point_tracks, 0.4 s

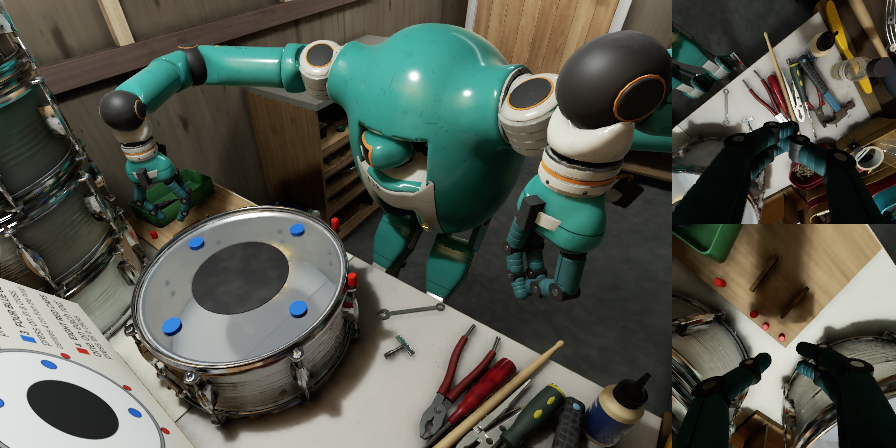R -363 -24 819, 8 76 64, 99 -13 2, 27, tips 0 -22 146, 12 21 147, -12 21 147. L 227 74 433, 7 77 63, 20 61 -77, 0, tips 0 -1 139, 12 7 141, -12 0 145. Base. Camera 1378, -7 -77 -64
0: (147.7, 165.0, 0.743)
1: (159.2, 213.5, 0.819)
2: (180.5, 210.9, 0.820)
3: (0.000, -0.022, 0.146)
4: (0.012, 0.021, 0.147)
5: (-0.012, 0.021, 0.147)
10: (562.7, 202.8, 0.358)
11: (535.9, 292.9, 0.425)
12: (525.5, 280.2, 0.441)
13: (0.000, -0.001, 0.139)
14: (0.012, 0.007, 0.141)
15: (-0.012, 0.000, 0.145)
base: (0.000, 0.000, 0.000)

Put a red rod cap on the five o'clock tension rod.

0: (156.7, 198.7, 0.779)
1: (166.4, 242.2, 0.855)
2: (186.9, 239.7, 0.856)
3: (0.000, -0.023, 0.145)
5: (-0.012, 0.022, 0.146)
10: (563.0, 202.9, 0.358)
11: (536.1, 293.0, 0.425)
12: (525.7, 280.3, 0.441)
13: (0.000, 0.007, 0.142)
14: (0.012, -0.006, 0.147)
15: (-0.012, -0.007, 0.148)
